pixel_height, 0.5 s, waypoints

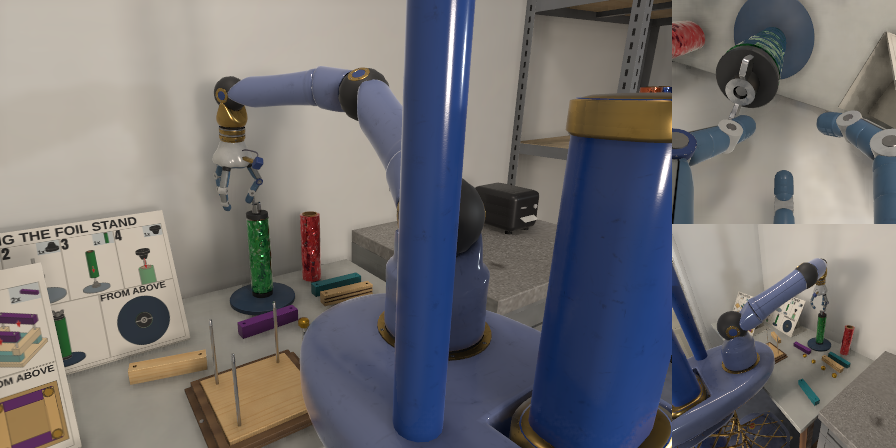R -254 264 1039, -9 99 13, -94 -4 -35, 59, tips 0 -35 146, 34 20 147, -33 19 146. Base. Camera 538, 0 30 95, 100 1 0

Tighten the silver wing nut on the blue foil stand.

R250199272501492499504t500494501i500500500m500500500 B500500500
